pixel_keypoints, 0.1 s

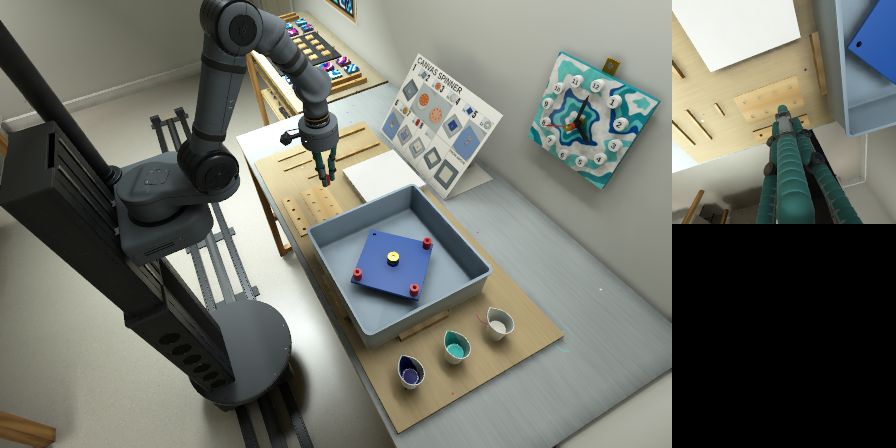R -29 -133 1098, 9 63 77, 76 46 -46, 20. Base. Camera 1737, -9 -63 -77

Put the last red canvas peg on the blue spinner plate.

R497391468497436468505444472 B500500500
